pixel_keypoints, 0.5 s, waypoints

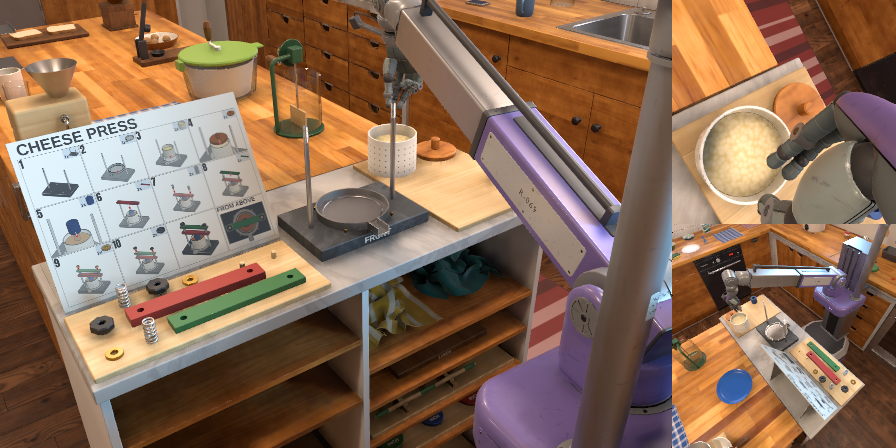R 126 -268 1478, -17 98 14, 53 -3 84, 20, tips 15 30 122, 24 65 123, 7 65 123, -9 31 78, -19 32 70. Camera 698, -3 -86 -50

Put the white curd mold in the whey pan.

R589251533568327546578330538t500501500i500500500m500500500r500500500l500500500
